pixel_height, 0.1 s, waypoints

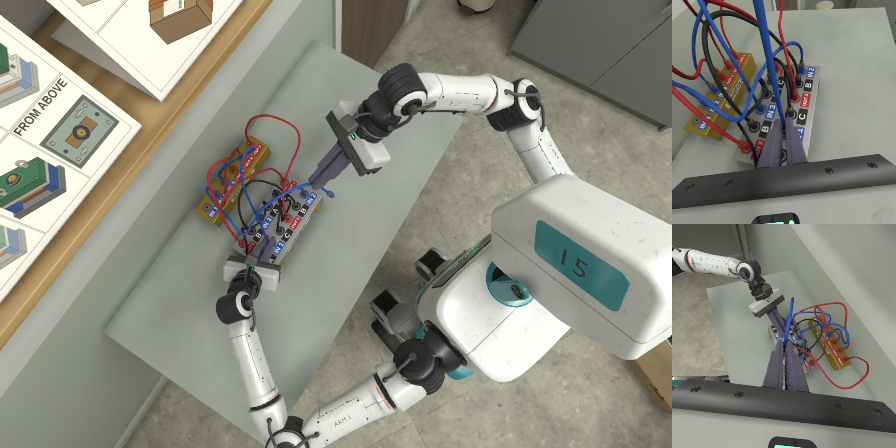R -40 699 252, -55 79 -29, -47 -1 88, 5. L -187 974 176, 12 72 68, 98 2 -20, 8. Base. Camera 1085, 0 97 22, 100 0 0

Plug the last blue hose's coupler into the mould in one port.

R315180385500501499495 L269242100498500499492 B500500500
